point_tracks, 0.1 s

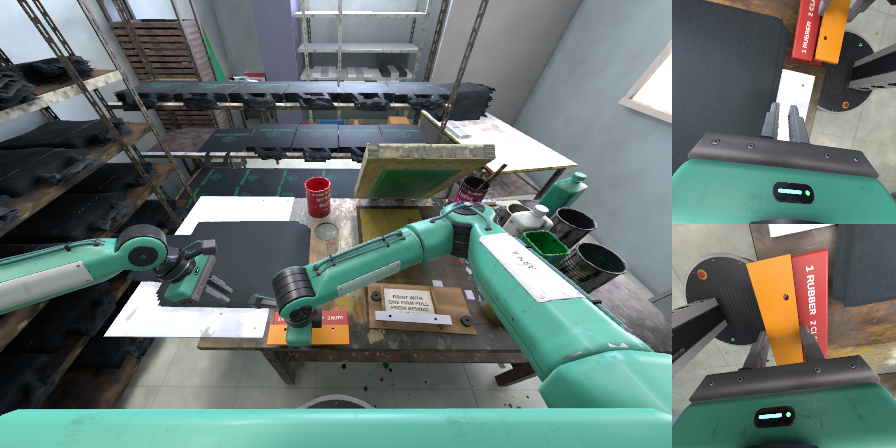R -76 270 553, -1 70 71, -1 -71 70, 45. L -276 176 556, 41 64 65, 3 71 -71, 14. Base. Head 0 45. Camera 626, 0 -71 -71
0: (299.0, 312.0, 0.468)
1: (303.1, 346.9, 0.531)
2: (305.3, 319.1, 0.576)
10: (182.4, 269.6, 0.477)
11: (221.3, 300.6, 0.543)
12: (225.9, 287.7, 0.568)
base: (0.000, 0.000, 0.000)
head: (-0.001, 0.784)

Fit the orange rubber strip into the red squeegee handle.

0: (299.6, 313.6, 0.474)
1: (304.2, 345.9, 0.540)
2: (305.9, 322.5, 0.579)
10: (182.5, 269.7, 0.478)
11: (221.4, 300.5, 0.544)
12: (225.9, 287.8, 0.568)
